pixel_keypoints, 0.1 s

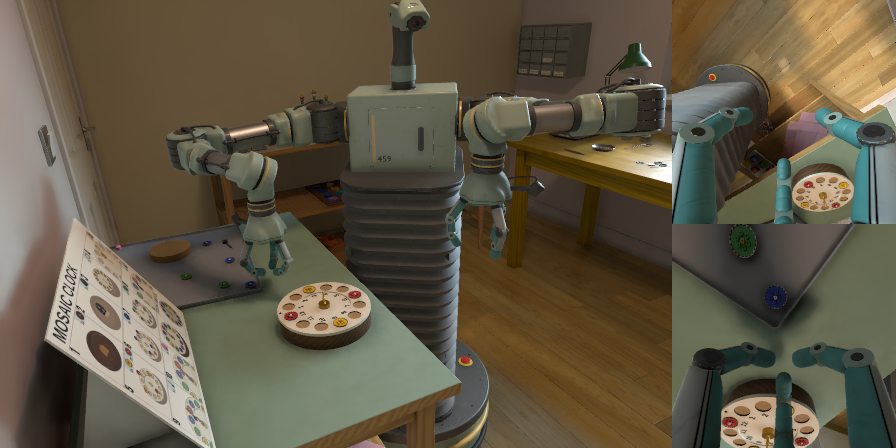R -149 112 1084, 7 92 39, 91 -22 35, 22, tips 0 -19 132, 16 9 132, -16 9 132. L 293 35 950, 6 92 39, 24 37 -90, 80, tips 0 48 147, 42 -24 147, -41 -24 146. Base. Camera 1368, -6 -92 -39

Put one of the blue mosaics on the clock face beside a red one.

R408503529405577527425569529t500500500i500500500m500500500 L648440500658541497631509503t500500500i500500500m500501500 B500500500
